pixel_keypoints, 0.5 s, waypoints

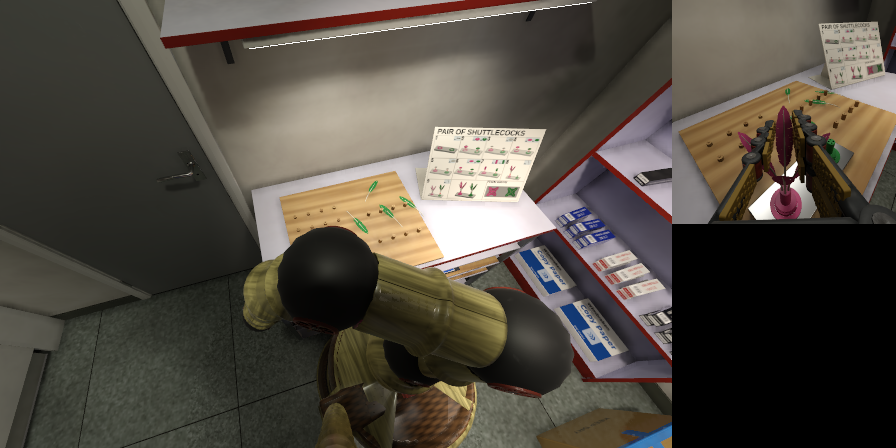R -56 65 810, 46 -55 70, 88 39 -27, 22. Camera 897, 0 -52 -85

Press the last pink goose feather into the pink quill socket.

R460568505477527503486533506
